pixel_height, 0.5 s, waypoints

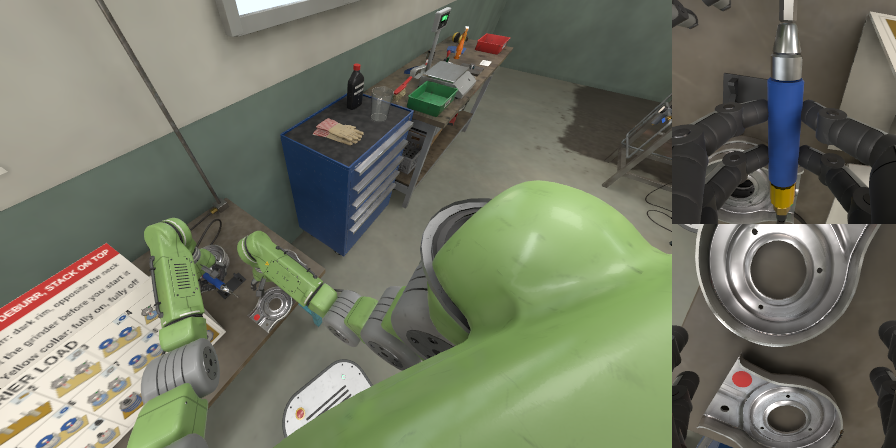R -218 795 329, 0 100 0, -100 0 6, 126, tips 19 -73 146, 18 73 147, -18 73 147, -18 -73 146. L -402 714 310, 0 100 0, -50 0 -87, 16, tips 19 16 146, 18 -16 146, -18 -16 146, -18 16 146. Base. Camera 850, 0 80 60, 100 0 0

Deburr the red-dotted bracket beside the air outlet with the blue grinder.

R279262058500414500500t500500500i500500500m500500500r500500500 L212279136500500500485t500471484i500541474m501543471r501458473 B500500500
